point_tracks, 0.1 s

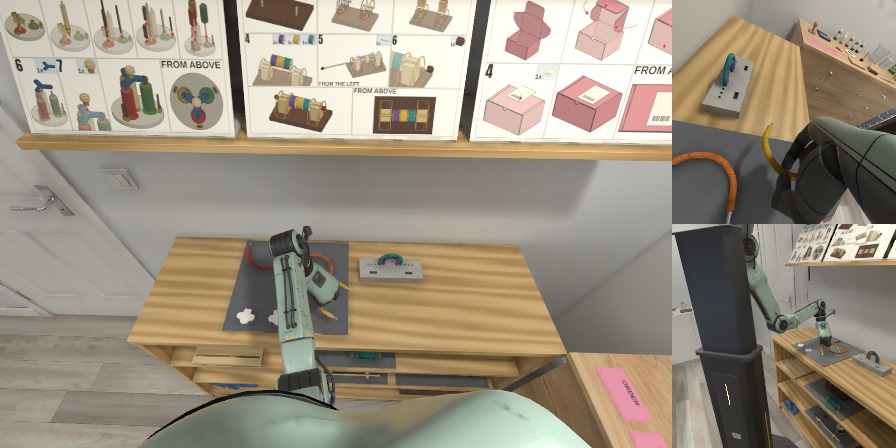R -54 215 951, -20 49 85, 86 50 -8, 0, tips 22 42 128, 25 68 130, 8 53 78, -13 50 70. Base. Head -40 49. Camera 954, 0 -65 -76
0: (324.2, 278.5, 0.849)
1: (315.0, 289.6, 0.952)
2: (320.4, 293.0, 0.950)
3: (0.022, 0.042, 0.128)
4: (0.025, 0.068, 0.130)
5: (0.008, 0.053, 0.078)
6: (-0.013, 0.050, 0.070)
base: (0.000, 0.000, 0.000)
head: (-0.690, 0.860)

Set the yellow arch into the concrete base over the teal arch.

0: (343.2, 274.4, 0.843)
1: (329.0, 279.8, 0.950)
2: (333.7, 284.2, 0.950)
3: (0.023, 0.045, 0.127)
4: (0.025, 0.065, 0.129)
